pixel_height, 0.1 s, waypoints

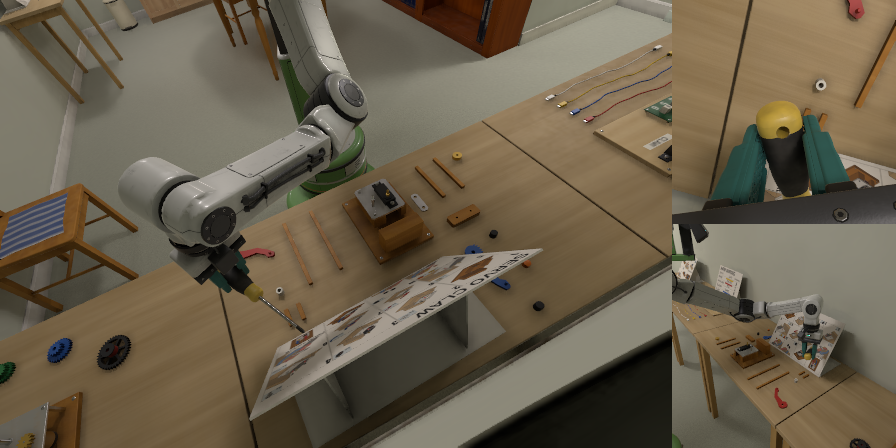R -265 468 236, -6 100 -2, 60 5 80, 33. Base. Camera 648, -13 81 57, 99 15 0

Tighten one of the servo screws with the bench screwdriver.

R278266132504423512497 B500500500
